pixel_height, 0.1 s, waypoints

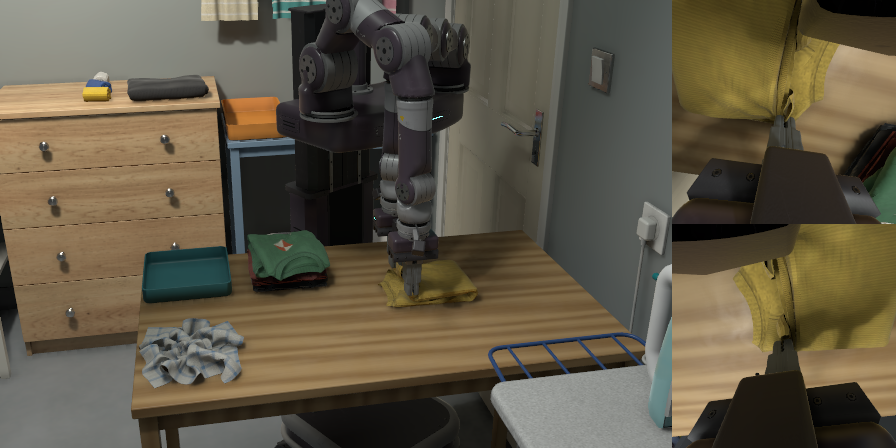R 152 752 1466, -1 100 1, 98 0 20, 3. L 128 752 1600, 1 100 1, -98 1 -21, 3. Base. Camera 792, 0 38 92, 100 1 0

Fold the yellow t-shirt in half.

R410286041499501500497 L395259041500501501502 B500500500
